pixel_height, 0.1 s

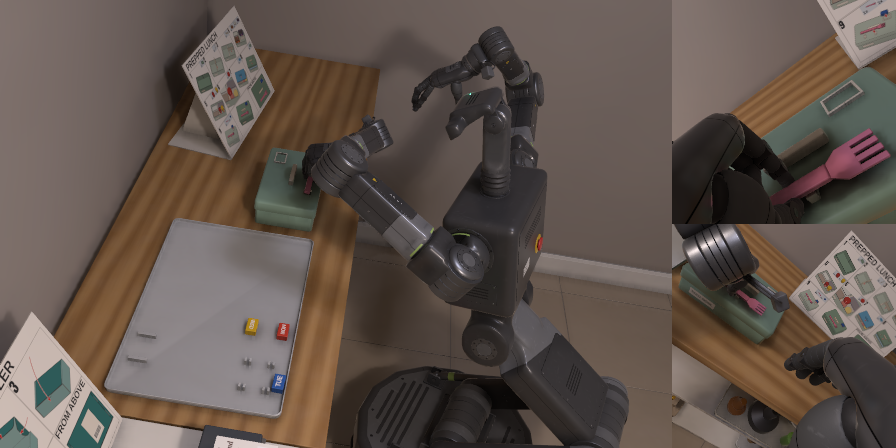R 397 1039 1812, 0 100 0, -99 0 11, 96, tips 15 -12 123, 21 106 124, 4 106 125, -13 107 122, -28 104 102. L 87 1225 1719, -23 97 5, 97 24 -8, 3, tips 15 -34 124, 16 -58 125, 7 -45 63, -10 -42 56, -22 -42 51. Base. Camera 1321, 8 62 78, 99 -12 0

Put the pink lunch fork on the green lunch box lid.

R437109282t500500500 L311176097500500499497t501490497i502510497m500500500r500500500l501500501 B500500500
